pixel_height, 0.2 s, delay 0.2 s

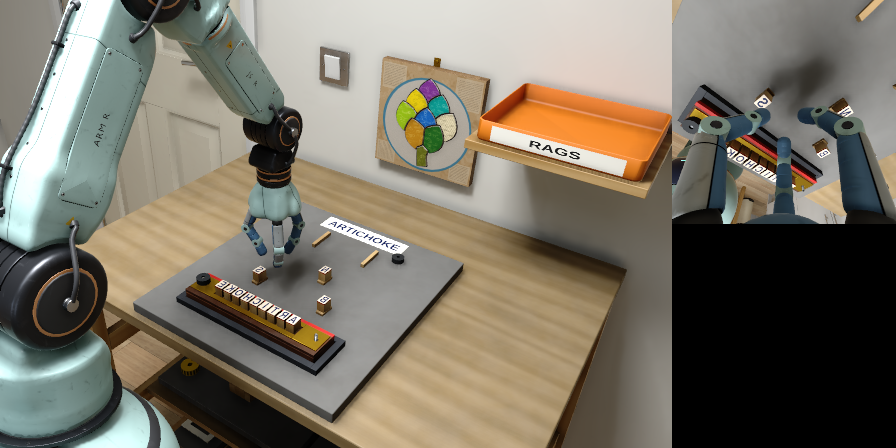R -89 644 928, 0 100 0, 95 0 -33, 37, tips 0 -26 146, 23 13 147, -23 14 147. Base. Camera 739, 2 53 85, 100 -4 0

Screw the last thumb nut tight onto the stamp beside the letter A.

R326242096500436500501t500501500i500500500m500501500 B500500500
